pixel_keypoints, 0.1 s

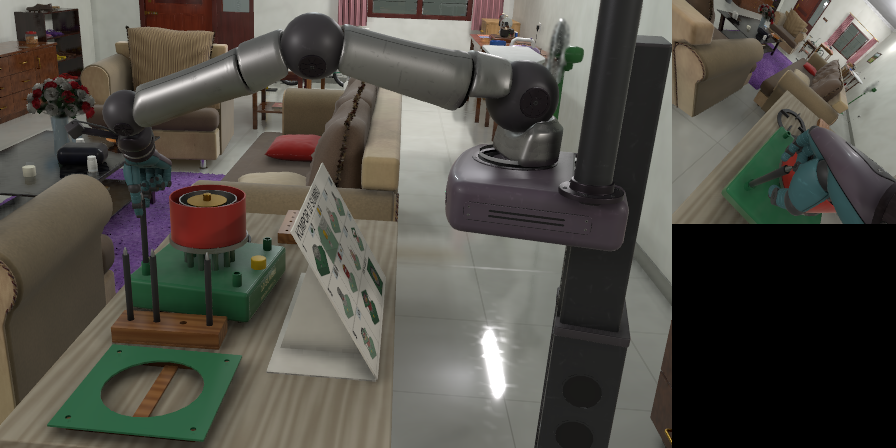R -376 -36 1367, -4 93 36, 1 -36 93, 23, tips 15 20 124, 15 74 126, 6 43 73, -10 41 64, -22 39 58. Base. Camera 666, 3 -94 -35

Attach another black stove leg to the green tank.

R302376498303472496310459500t500500500i500500500m500500501r500500502l500500500
